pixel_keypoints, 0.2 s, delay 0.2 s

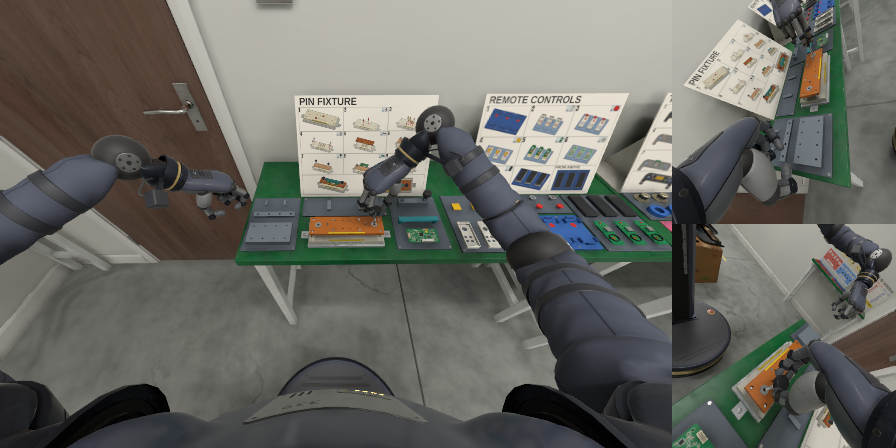R 108 -39 576, 0 61 79, -94 28 -21, 17, tips 16 32 124, 24 63 125, 5 65 125, -10 43 56, -22 42 51. L -262 -29 559, 0 61 79, -81 46 -35, 11, tips 18 -28 106, 17 -66 108, 7 -43 74, -10 -40 66, -21 -39 59. Base. Head 0 52. Camera 1347, 0 -62 -79

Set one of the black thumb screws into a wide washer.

R549423506545476502537480508t502519493i498490496m500490496r500500500l500500500 L373425500388486498402476502t500500500i500500500m500500500r500500500l500500500 B500500500 E499500
